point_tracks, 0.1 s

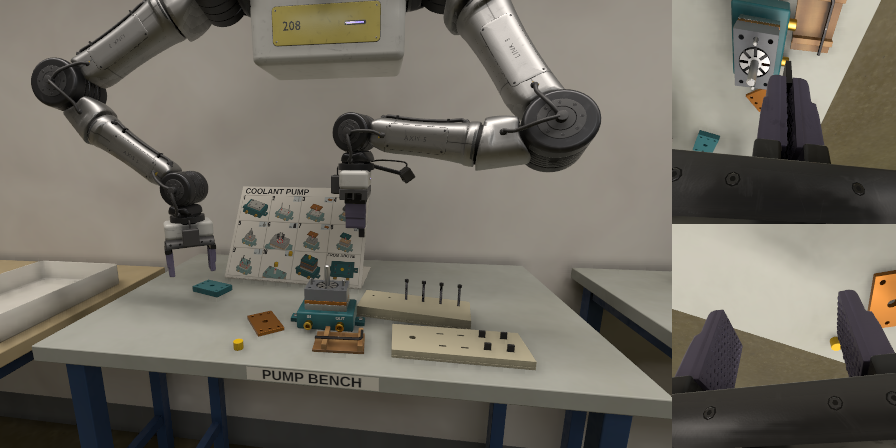R -319 94 780, 1 98 20, 89 -10 45, 72. L 40 -5 709, 0 98 21, -16 20 -96, 3. Base. Camera 1240, -1 -98 -21
0: (186.2, 212.2, 0.756)
1: (168.4, 268.8, 0.759)
2: (212.8, 262.5, 0.801)
10: (355.3, 160.2, 0.684)
11: (354.1, 221.8, 0.698)
12: (355.4, 219.6, 0.720)
base: (0.000, 0.000, 0.000)

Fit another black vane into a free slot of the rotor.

0: (186.1, 212.1, 0.756)
1: (168.3, 268.7, 0.759)
2: (212.7, 262.3, 0.801)
10: (334.7, 147.8, 0.699)
11: (334.2, 208.2, 0.714)
12: (335.7, 206.6, 0.734)
